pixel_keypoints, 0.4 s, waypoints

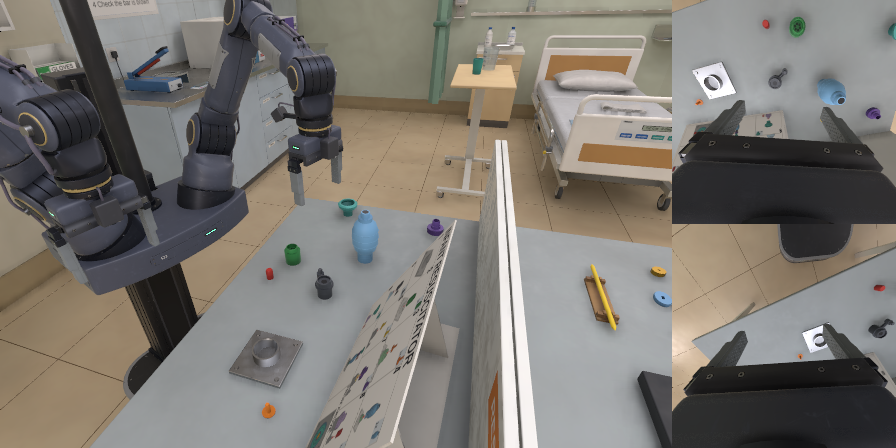R -357 51 619, 3 84 54, 61 -44 66, 110. L -36 -76 793, 3 84 54, 61 -44 66, 110. Base. Camera 625, -3 -85 -53

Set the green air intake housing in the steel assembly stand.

R256446504242573503321516503 L479361504501427503461462503 B509481505
